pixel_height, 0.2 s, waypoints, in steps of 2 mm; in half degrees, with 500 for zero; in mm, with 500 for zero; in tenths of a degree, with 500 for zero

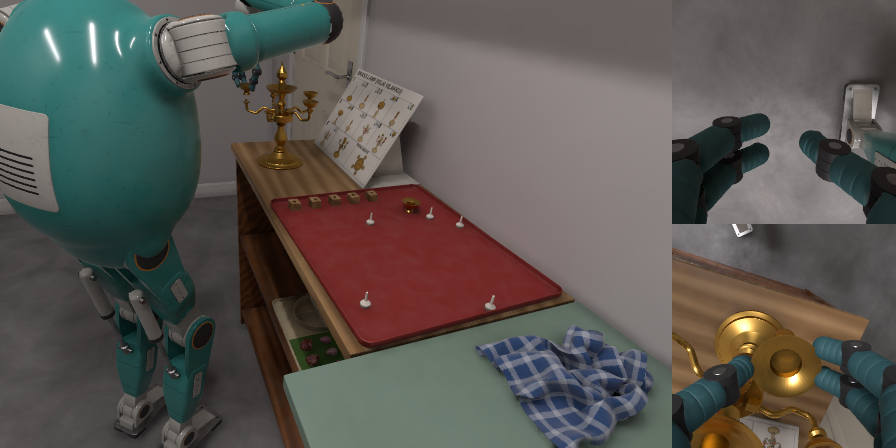R -241 258 1300, -2 100 1, -67 -2 74, 39, tips 0 -29 146, 12 27 147, -12 27 147. L -698 886 1193, 0 100 1, 90 0 -43, 20, tips 0 19 146, 12 -18 147, -12 -18 147. Base. Camera 1314, 4 48 88, 100 -8 0

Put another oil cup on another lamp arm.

R246087522500500500485t500507498i500494499m500495499 L107269214500500500501t500500500i500500500m500500500 B500500500
